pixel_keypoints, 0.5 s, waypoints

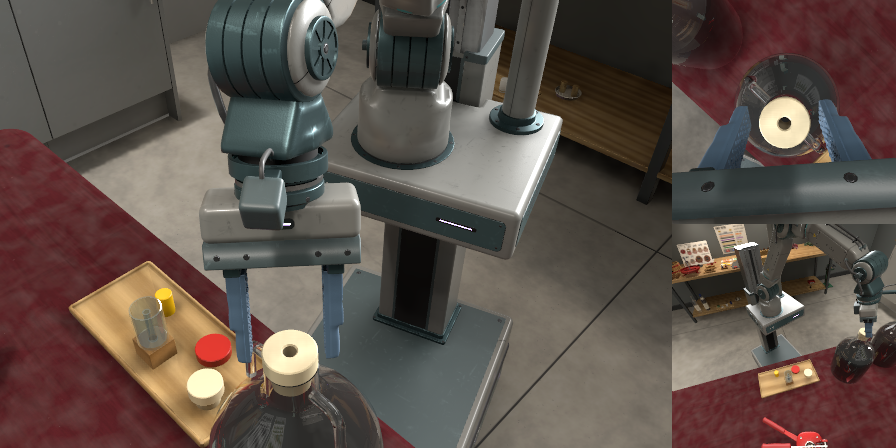R -37 91 534, 2 93 36, -100 4 -5, 56. Camera 754, 0 -76 -65

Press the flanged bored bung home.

R444455500465672497438675503
